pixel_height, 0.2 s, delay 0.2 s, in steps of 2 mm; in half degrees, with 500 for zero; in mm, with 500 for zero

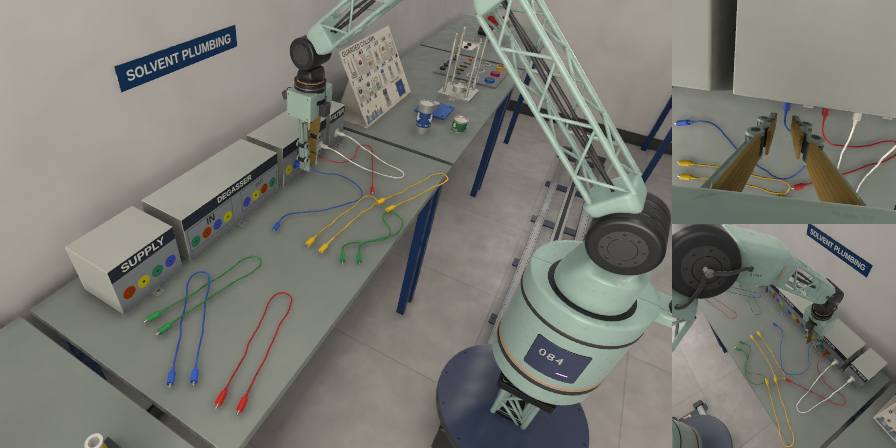R -47 748 1178, -1 100 0, 51 0 86, 30. Camera 1651, 3 65 76, 100 -5 0

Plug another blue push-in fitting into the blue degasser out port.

R308165458500464500500
